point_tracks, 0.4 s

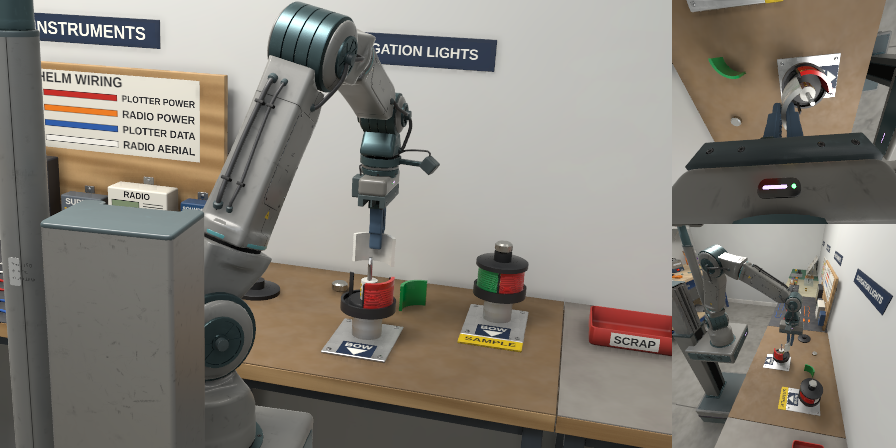R 71 29 1470, -3 96 28, -28 26 -93, 6. Camera 601, 4 -96 -28
0: (379.0, 172.4, 1.437)
1: (377.5, 237.6, 1.482)
2: (374.0, 241.7, 1.458)

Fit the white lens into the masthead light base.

0: (378.6, 178.4, 1.440)
1: (377.0, 243.3, 1.484)
2: (373.8, 247.2, 1.462)
